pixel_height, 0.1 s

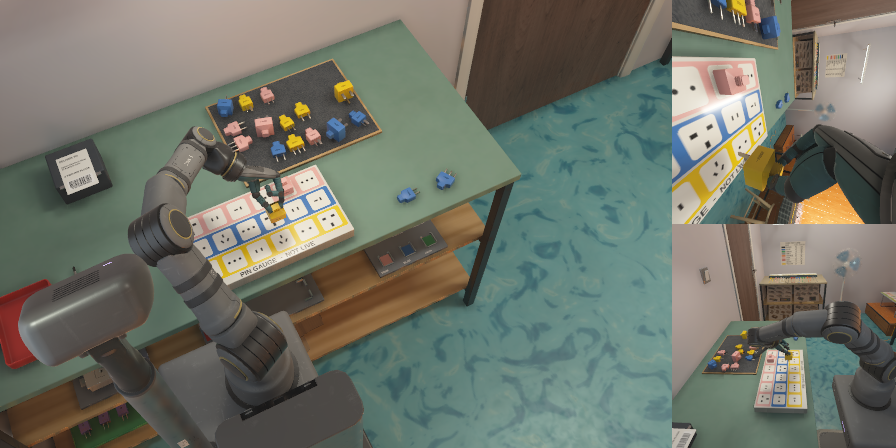R -169 1278 826, 30 75 -59, 90 -2 44, 5, tips 12 27 104, 13 51 105, 5 38 52. Base. Camera 1415, -2 85 52, 100 3 0

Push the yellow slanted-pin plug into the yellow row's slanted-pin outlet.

R278219112481499493495t504531484i505471483m500499501 B500500500
